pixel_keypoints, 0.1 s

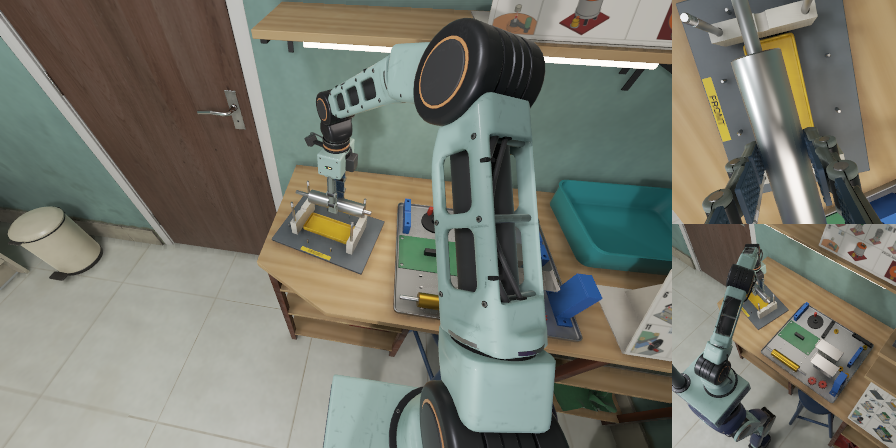R 2 -66 803, 1 65 76, 39 -70 60, 39. Base. Camera 737, 0 -64 -77

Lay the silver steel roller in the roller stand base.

R493424543491479544496463535 B500500500
